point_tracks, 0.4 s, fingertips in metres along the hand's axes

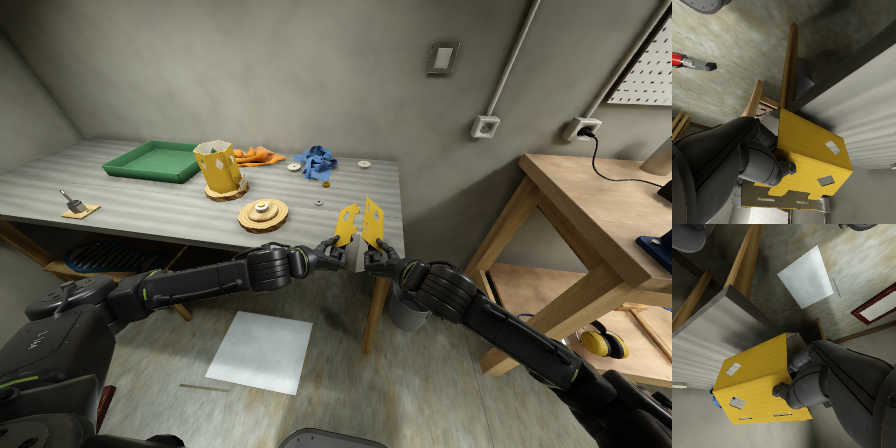R 97 44 522, -16 -72 67, -53 64 56, 0, tips 14 37 103, 20 44 105, 5 43 104, -9 36 47, -18 35 43. L 6 40 549, 46 -65 60, -52 -75 -41, 0, tips 14 -35 104, 20 -42 106, 5 -42 104, -9 -36 47, -18 -35 43. Base. Head 9 42. Camera 1289, 0 -74 -67
0: (393.9, 289.6, 0.441)
1: (379.3, 239.5, 0.516)
2: (373.8, 244.5, 0.527)
3 thumb: (0.014, 0.037, 0.103)
4 index: (0.020, 0.044, 0.105)
5 middle: (0.005, 0.043, 0.104)
6 ring: (-0.009, 0.036, 0.047)
7 little: (-0.018, 0.035, 0.043)
10: (311.5, 278.5, 0.476)
11: (335.1, 236.4, 0.545)
12: (339.3, 242.3, 0.553)
13 thumb: (0.014, -0.035, 0.104)
14 index: (0.020, -0.042, 0.106)
15 middle: (0.005, -0.042, 0.104)
16 ring: (-0.009, -0.036, 0.047)
17 little: (-0.018, -0.035, 0.043)
base: (0.000, 0.000, 0.000)
head: (0.156, 0.734)

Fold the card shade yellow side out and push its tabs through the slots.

0: (394.0, 289.5, 0.440)
1: (379.0, 239.6, 0.516)
2: (373.8, 244.8, 0.527)
3 thumb: (0.021, 0.079, 0.067)
4 index: (0.012, 0.017, 0.088)
5 middle: (0.003, 0.020, 0.087)
10: (311.2, 278.4, 0.475)
11: (335.2, 236.6, 0.544)
12: (339.2, 242.6, 0.553)
13 thumb: (0.022, -0.078, 0.066)
14 index: (0.010, -0.013, 0.086)
15 middle: (0.002, -0.020, 0.087)
16 ring: (-0.009, -0.037, 0.047)
17 little: (-0.018, -0.034, 0.044)
head: (0.155, 0.734)
